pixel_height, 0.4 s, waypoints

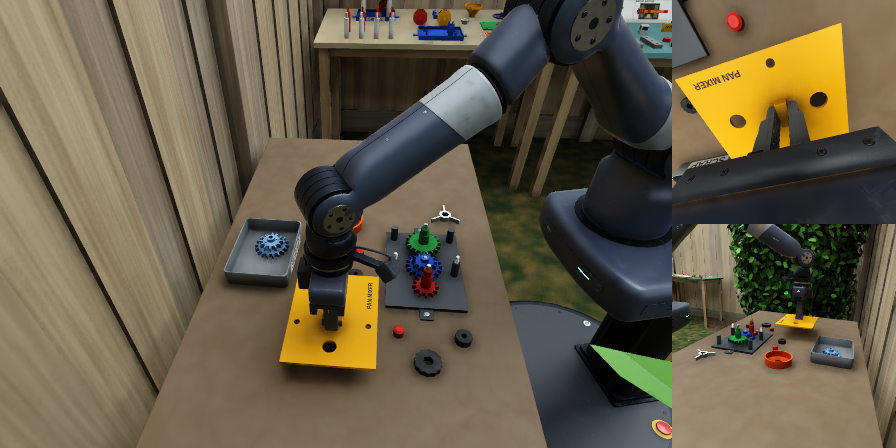R -15 546 430, 0 100 0, -9 0 -100, 13. Base. Camera 617, -1 64 77, 100 2 0

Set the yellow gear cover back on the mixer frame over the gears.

R401248115500500500487 B500500500
